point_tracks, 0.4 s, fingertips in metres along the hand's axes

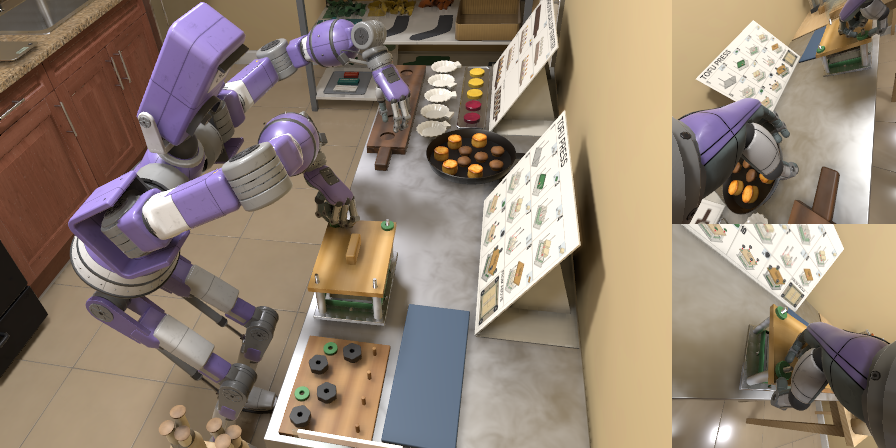R -2 5 1283, -6 88 48, 78 34 -52, 16, tips 17 25 107, 17 67 107, 6 44 68, -10 41 60. L 143 -261 1488, 11 76 64, -52 -51 69, 42, tips 15 -18 125, 23 -76 125, 6 -75 126, -10 -40 66. Base. Camera 936, -10 -75 -65
0: (337.2, 175.6, 1.226)
1: (327.7, 222.6, 1.292)
2: (340.3, 228.1, 1.274)
3 thumb: (0.017, 0.025, 0.107)
4 index: (0.017, 0.067, 0.107)
5 middle: (0.006, 0.044, 0.068)
6 ring: (-0.010, 0.041, 0.060)
10: (388.9, 77.9, 1.411)
11: (384.0, 116.3, 1.509)
12: (398.3, 125.8, 1.467)
13 thumb: (0.015, -0.018, 0.125)
14 index: (0.023, -0.076, 0.125)
15 middle: (0.006, -0.075, 0.126)
16 ring: (-0.010, -0.040, 0.066)
base: (0.000, 0.000, 0.000)

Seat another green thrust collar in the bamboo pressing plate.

0: (335.1, 168.4, 1.200)
1: (324.0, 216.2, 1.268)
2: (339.2, 222.8, 1.246)
3 thumb: (0.016, 0.021, 0.107)
4 index: (0.016, 0.072, 0.107)
5 middle: (0.006, 0.044, 0.073)
6 ring: (-0.010, 0.040, 0.065)
10: (388.9, 77.9, 1.411)
11: (384.0, 116.3, 1.509)
12: (398.3, 125.8, 1.466)
14 index: (0.023, -0.075, 0.125)
16 ring: (-0.010, -0.040, 0.065)
